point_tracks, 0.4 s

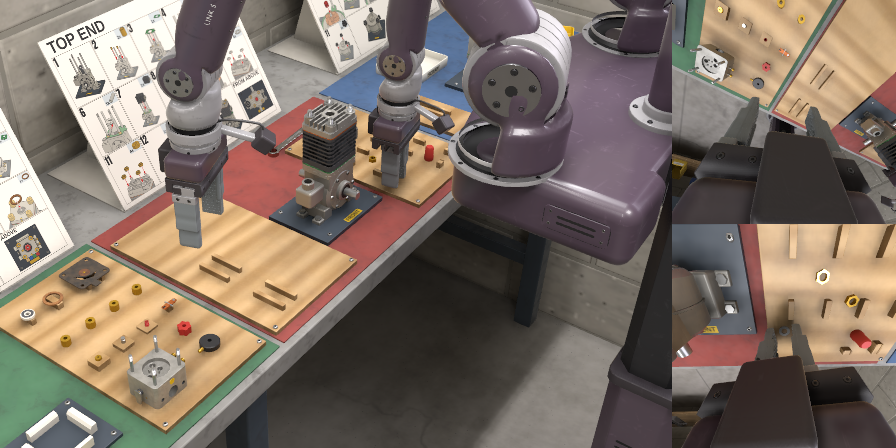R 99 -84 1597, -1 80 60, 43 -53 73, 24. L -179 -4 1239, -2 80 60, 26 -57 78, 68. Base. Camera 1771, 2 -80 -59
0: (396.5, 112.9, 1.525)
1: (388.0, 180.3, 1.581)
2: (397.7, 167.6, 1.612)
10: (194.7, 142.9, 1.168)
11: (212.9, 201.6, 1.273)
12: (188.2, 239.1, 1.205)
base: (0.000, 0.000, 0.000)

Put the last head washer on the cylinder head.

0: (396.3, 117.2, 1.530)
1: (387.8, 184.2, 1.586)
2: (397.4, 171.5, 1.618)
10: (194.5, 143.0, 1.168)
11: (212.8, 201.7, 1.273)
12: (188.0, 239.2, 1.205)
